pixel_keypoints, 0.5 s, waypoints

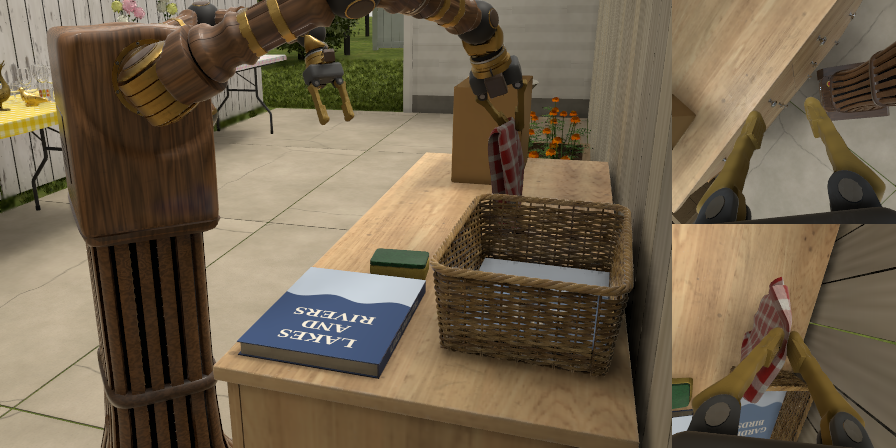R 327 -185 1228, 43 75 50, 89 -25 -39, 3. L 0 -251 1539, 29 95 -12, -85 19 -50, 51. Camera 1279, -3 -95 -32

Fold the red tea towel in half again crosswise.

R658277473671349494680345496
